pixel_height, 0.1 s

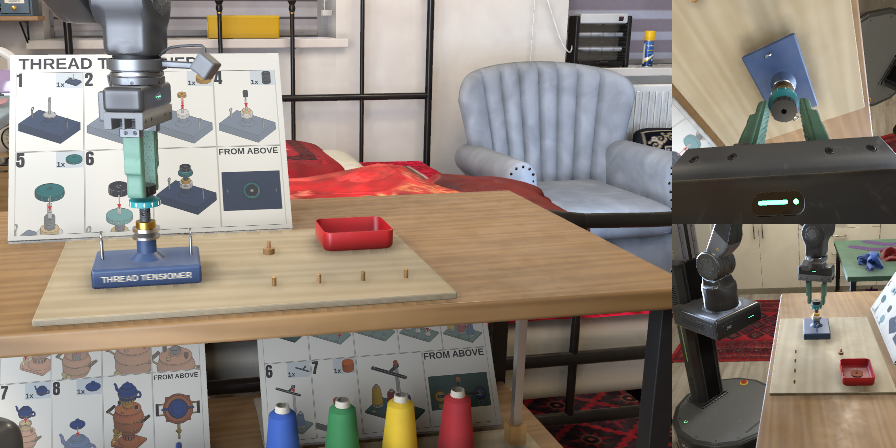R -235 202 997, 0 100 -1, -11 -1 -99, 36. Camera 328, 0 24 97, 100 0 0

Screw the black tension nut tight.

R142183126501446500500
